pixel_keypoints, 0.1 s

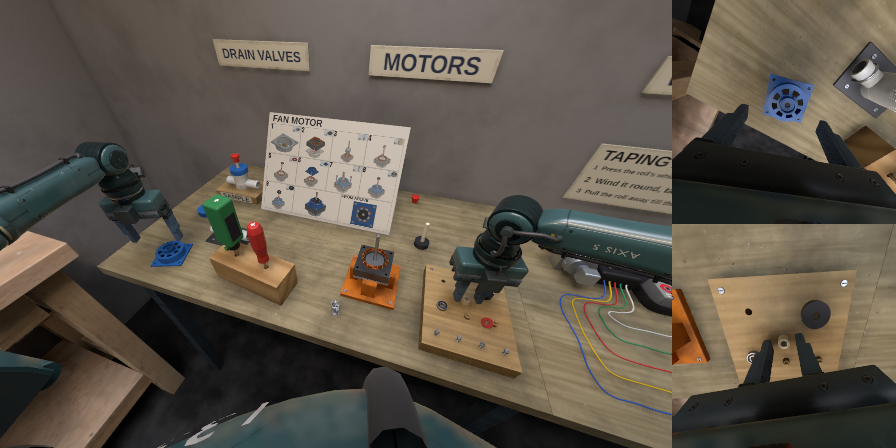R 277 150 524, 1 75 66, 99 8 -11, 32. L -447 29 624, 1 75 67, 100 -5 3, 95. Base. Head 10 41. Camera 511, 0 -75 -66

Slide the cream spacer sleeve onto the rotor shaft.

R652550503617604502642608503 L294457500 B500500500
